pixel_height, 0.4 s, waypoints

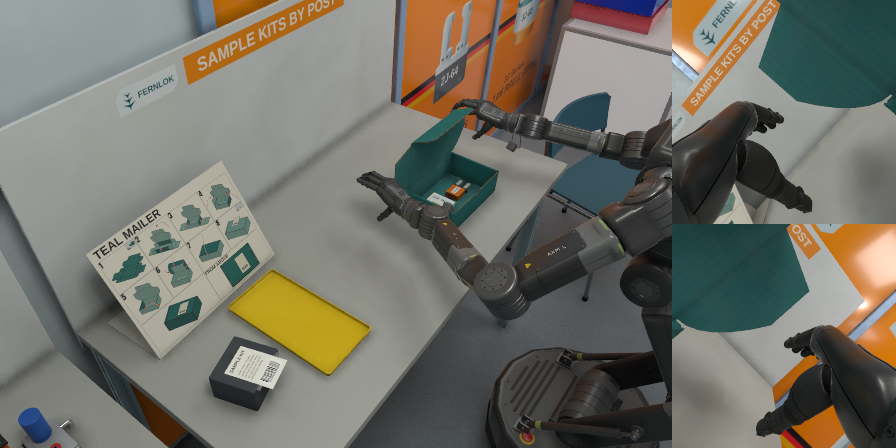R 404 1009 1625, -57 64 51, -64 -74 20, 96, tips 15 -12 123, 21 104 125, 4 106 125, -12 107 122, -28 104 102. L 87 1009 1245, -61 64 47, 31 74 -60, 96, tips 15 12 123, 21 -106 124, 4 -107 125, -13 -107 122, -28 -104 102. Base. Camera 1125, -1 66 75, 100 2 0

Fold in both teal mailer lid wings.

R464123116501500500500t500500500i500502500m501500500l500500500 L373197117t500500500i500500500m500500500r500500500l500500500 B500500500
